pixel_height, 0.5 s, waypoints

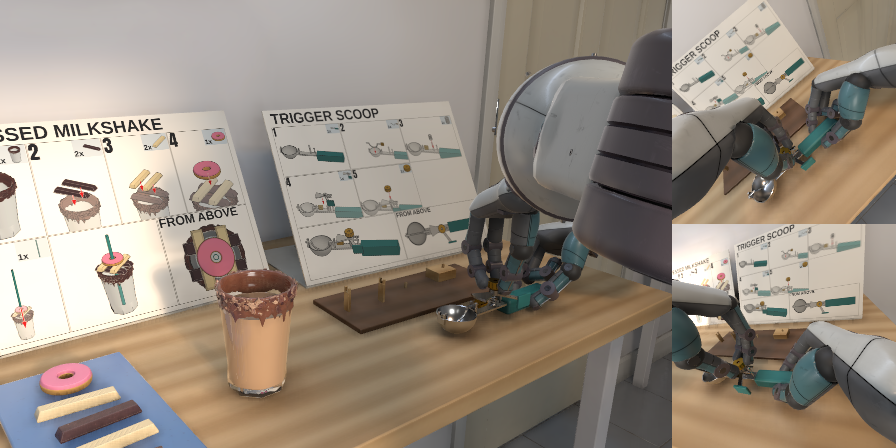R 301 379 901, -57 71 -40, -58 0 82, 10, tips 24 36 153, 24 77 155, 9 55 78. L 239 334 847, 0 100 0, 38 0 -93, 8, tips 26 -46 153, 34 -76 154, 8 -73 153. Camera 396, 1 29 96, 100 -2 0

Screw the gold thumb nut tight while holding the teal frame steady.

R525298008500500498490t498512497i501487496m500499501 L495278062500529500492t494470487i497518494m500511495
